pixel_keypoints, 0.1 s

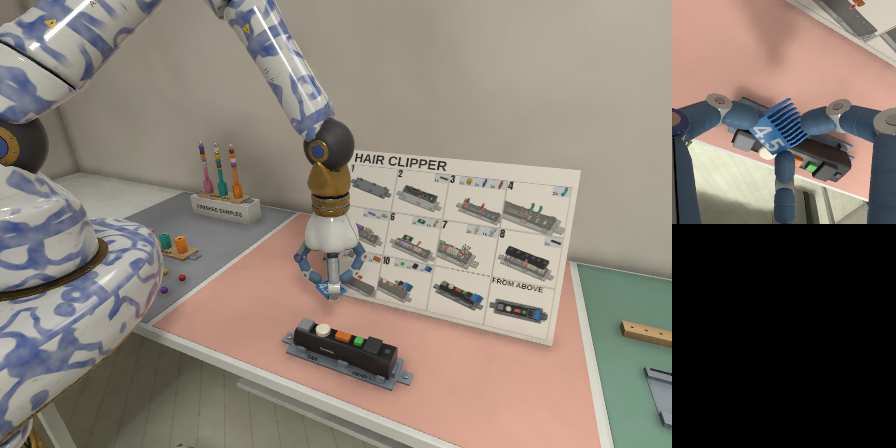R -5 111 648, 2 90 44, 89 19 -42, 40, tips 0 -31 132, 20 11 130, -25 15 132. Base. Camera 467, -2 -90 -44

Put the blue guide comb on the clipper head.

R513522443506607451524626442t500503499i500501500m503496498
